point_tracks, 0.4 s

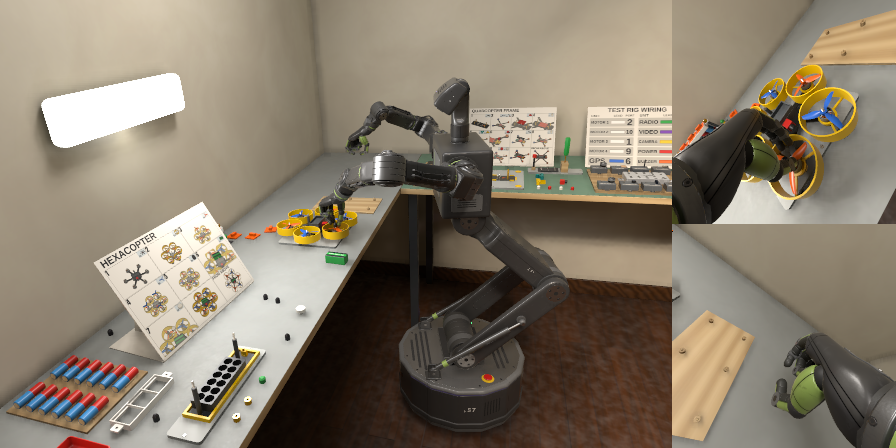R 97 -304 2161, 7 92 39, -91 -10 39, 11, tips 17 29 106, 18 65 108, 6 44 74, -10 40 66, -21 39 59. L -4 -9 1801, 4 90 43, 69 29 -66, 17, tips 17 -29 125, 23 -62 126, 7 -60 125, -10 -40 66, -21 -39 60. Base. Camera 1590, -8 -92 -39
0: (355.5, 128.0, 2.114)
1: (360.0, 154.9, 2.155)
2: (353.6, 154.6, 2.167)
3: (0.017, 0.029, 0.106)
4: (0.018, 0.065, 0.108)
5: (0.006, 0.044, 0.074)
6: (-0.010, 0.040, 0.066)
7: (-0.021, 0.039, 0.059)
10: (332.6, 190.5, 1.749)
11: (337.4, 221.9, 1.789)
12: (330.4, 219.1, 1.814)
13: (0.017, -0.029, 0.125)
14: (0.023, -0.062, 0.126)
15: (0.007, -0.060, 0.125)
16: (-0.010, -0.040, 0.066)
17: (-0.021, -0.039, 0.060)
base: (0.000, 0.000, 0.000)

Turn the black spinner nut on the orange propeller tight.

0: (355.7, 127.9, 2.114)
1: (360.3, 154.8, 2.155)
2: (353.9, 154.5, 2.167)
4: (0.017, 0.065, 0.108)
5: (0.006, 0.044, 0.073)
10: (329.4, 192.1, 1.736)
11: (333.8, 223.6, 1.777)
12: (327.5, 221.0, 1.799)
13: (0.013, -0.033, 0.124)
14: (0.023, -0.061, 0.125)
15: (0.007, -0.062, 0.125)
17: (-0.022, -0.039, 0.059)
